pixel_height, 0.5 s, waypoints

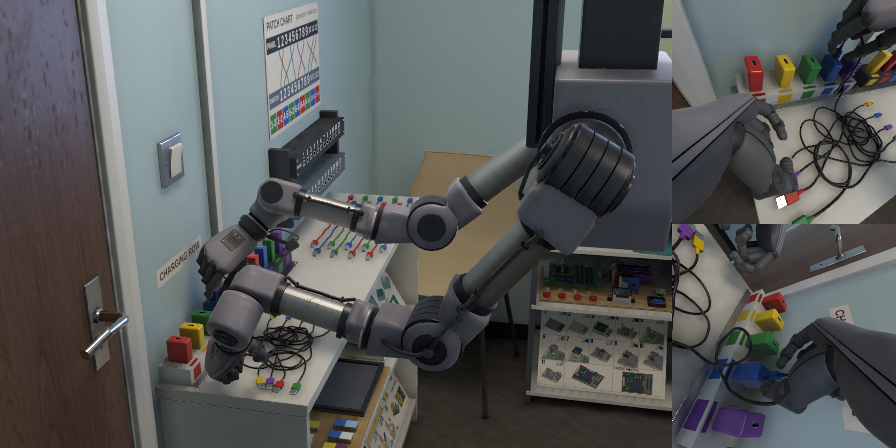R -268 679 1514, -49 84 22, -49 -5 -87, 8, tips 28 26 123, 22 64 122, 5 34 76, -11 32 67, -26 33 61. L -175 740 1325, 47 70 53, 88 -31 -36, 13, tips 16 -27 108, 23 -66 110, 5 -44 74, -11 -40 66, -27 -37 59. Base. Camera 785, -1 34 94, 100 3 0

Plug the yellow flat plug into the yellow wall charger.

R212289105500500500499t493501502i500503503m500500501r500499501l500500500 L250361045500500500501t500500500i500499500m500500500r500500500l500500500 B500500500
